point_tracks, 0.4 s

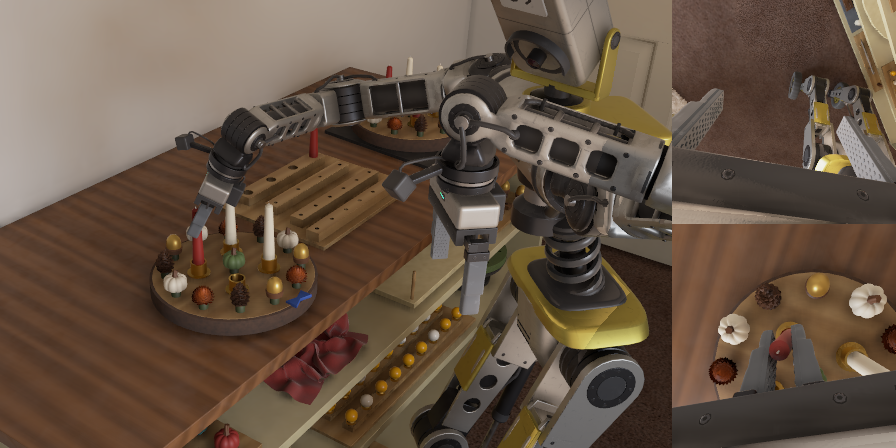R -247 5 1573, -46 76 46, 7 -48 87, 16. L 139 60 1047, -3 87 49, -18 -49 86, 110. Base. Camera 914, 3 -87 -49
0: (222.2, 172.0, 1.517)
1: (193.1, 230.6, 1.557)
2: (197.4, 220.8, 1.588)
10: (463.7, 182.7, 0.989)
11: (437.7, 245.9, 1.103)
12: (469.9, 305.2, 0.991)
base: (0.000, 0.000, 0.000)

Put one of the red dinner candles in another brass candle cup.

0: (222.8, 173.3, 1.518)
1: (194.5, 229.6, 1.564)
2: (197.0, 224.0, 1.582)
10: (463.5, 182.8, 0.989)
11: (437.5, 246.0, 1.103)
12: (469.7, 305.2, 0.991)
